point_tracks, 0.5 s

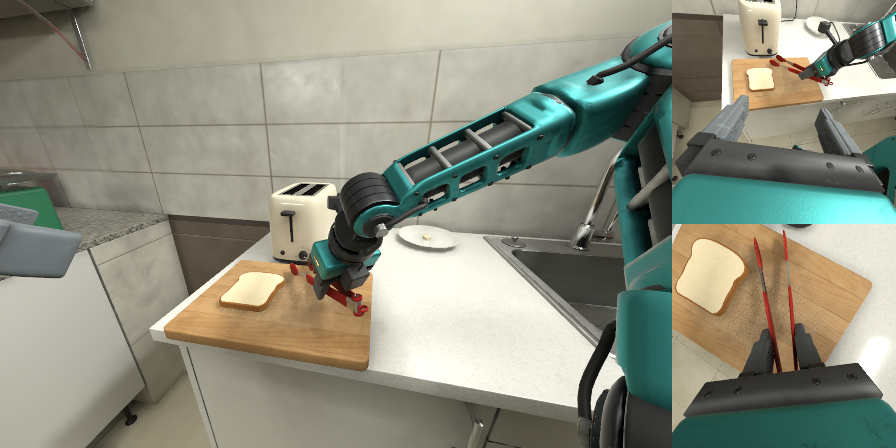R -12 116 415, -25 66 71, 87 -17 46, 32. L -221 8 158, 40 27 88, 88 17 -45, 94. Camera 327, 0 -94 -35
0: (347.3, 247.6, 0.330)
1: (315.9, 289.7, 0.403)
2: (340.7, 281.4, 0.427)
10: (-801.4, 119.9, 0.053)
11: (45.3, 253.1, 0.132)
12: (4.7, 221.4, 0.184)

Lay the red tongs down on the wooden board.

0: (347.0, 267.0, 0.341)
1: (316.3, 304.4, 0.414)
2: (340.1, 295.7, 0.437)
10: (-803.4, 119.3, 0.053)
11: (45.4, 252.9, 0.132)
12: (4.8, 221.2, 0.184)
